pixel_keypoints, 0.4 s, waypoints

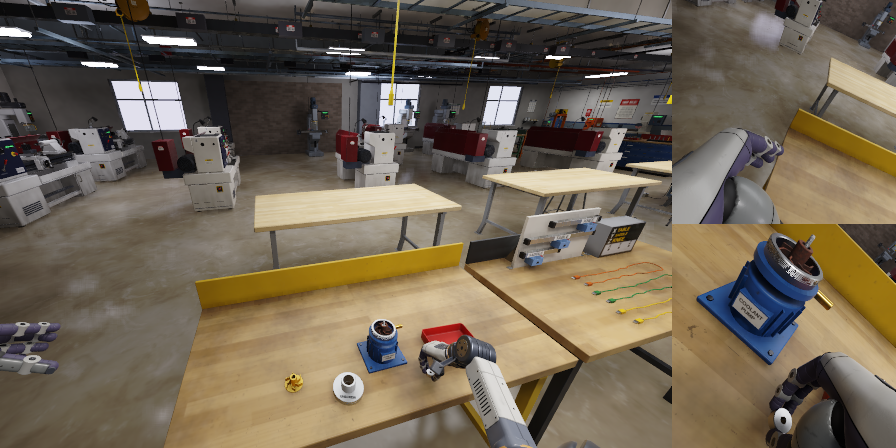R 294 466 810, 0 92 40, -38 -37 85, 16, tips 14 30 124, 24 59 125, 7 63 126, -10 43 56, -22 42 51. L -440 188 394, 61 32 72, 72 15 -68, 96, tips 15 12 123, 21 -106 124, 4 -106 125, -13 -107 122, -28 -104 102. Base. Camera 1644, 0 -92 -40

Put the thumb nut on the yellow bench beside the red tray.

R597684508593729516589720501t502511497i499497499m499492497r500499500l501500500 L105687493210711494213658495 B500500500
